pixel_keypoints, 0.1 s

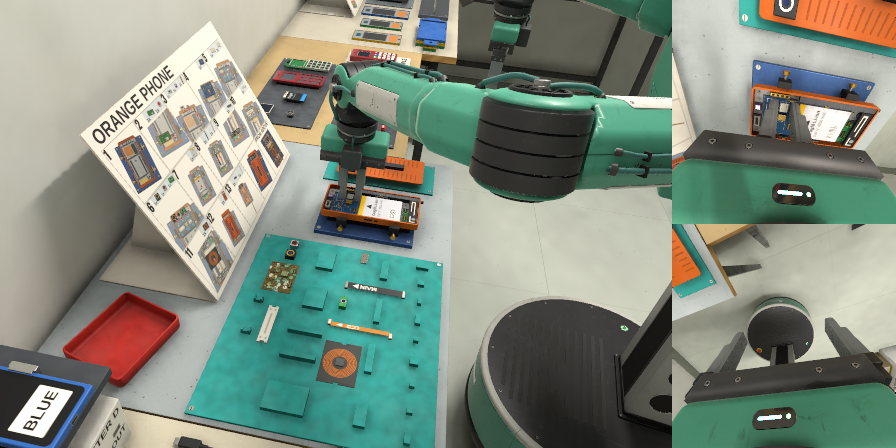R 328 -304 1087, -5 76 64, 34 -59 73, 110. L 27 -58 951, -6 77 64, 98 16 -11, 17. Base. Camera 1406, 6 -76 -64

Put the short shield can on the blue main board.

L519364499526453499502447500 B500500500
